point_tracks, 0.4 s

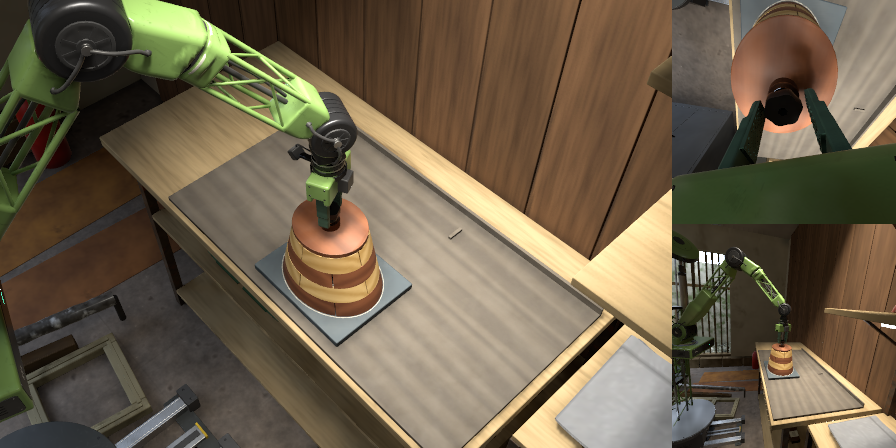R -11 -20 1501, 2 64 77, 39 -71 59, 51. Base. Camera 1372, -2 -64 -77
0: (327.9, 171.6, 1.409)
1: (322.3, 225.5, 1.480)
2: (336.1, 200.6, 1.522)
base: (0.000, 0.000, 0.000)

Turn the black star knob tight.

0: (327.8, 171.7, 1.409)
1: (325.1, 220.6, 1.488)
2: (333.4, 205.6, 1.513)
